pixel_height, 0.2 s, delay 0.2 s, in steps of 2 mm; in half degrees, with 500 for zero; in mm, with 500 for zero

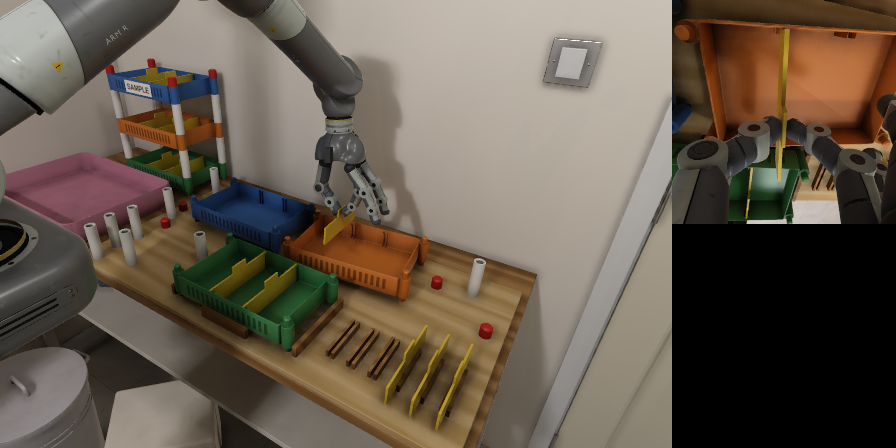R 26 458 883, 6 99 -12, 90 -11 -42, 0, tips 0 -13 176, 30 95 176, 0 10 178, -30 95 176. Camera 1422, 1 50 87, 100 -3 0

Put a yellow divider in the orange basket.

R340211475500500499501t500505498i500500500m500492496r500500499
